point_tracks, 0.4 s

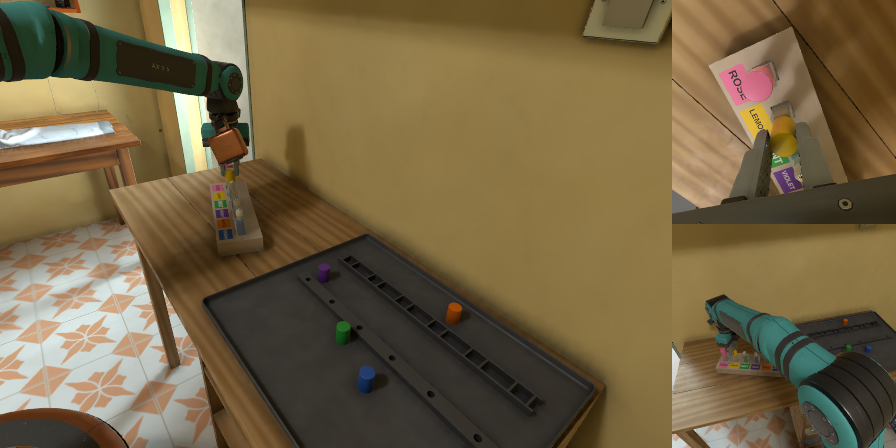R -278 -140 989, -5 86 51, 99 -4 16, 23. Camera 1278, 5 -86 -51
0: (224.1, 124.3, 0.928)
1: (220.5, 169.8, 0.986)
2: (237.3, 169.5, 0.993)

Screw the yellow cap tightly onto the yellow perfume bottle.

0: (224.2, 124.9, 0.929)
1: (219.0, 168.8, 0.995)
2: (239.3, 171.7, 0.985)
